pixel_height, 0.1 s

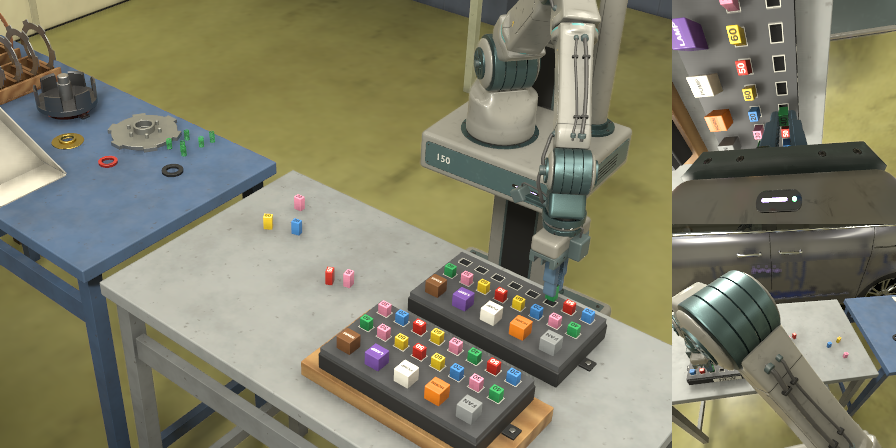R 365 1028 1317, 0 100 0, 65 0 76, 12. Camera 1107, 0 57 82, 100 0 0

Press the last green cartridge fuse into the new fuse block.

R552284078500500500488
